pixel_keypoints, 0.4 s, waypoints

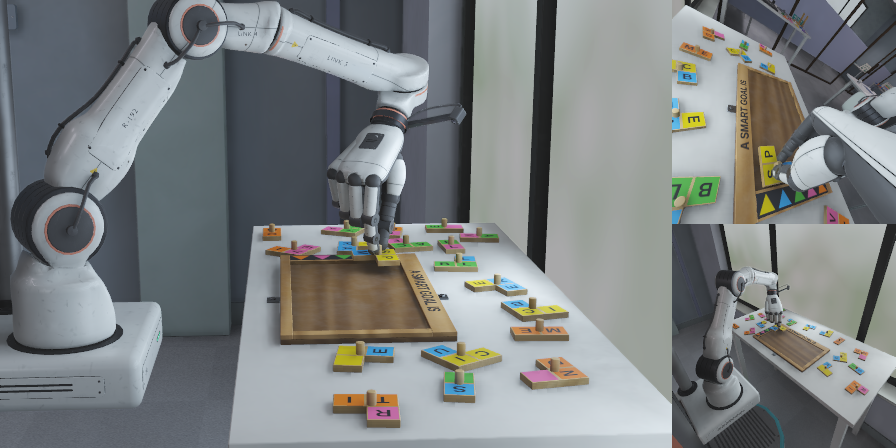R 70 28 1688, 1 98 22, -52 19 -83, 0, tips 21 54 177, 23 81 179, 9 64 92, -14 60 81, -31 59 74. Base. Camera 448, 0 -98 -22

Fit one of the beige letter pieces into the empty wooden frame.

R540420500543522500537527500t501508498i501492498m500500500r500500500l501500500 B500500500
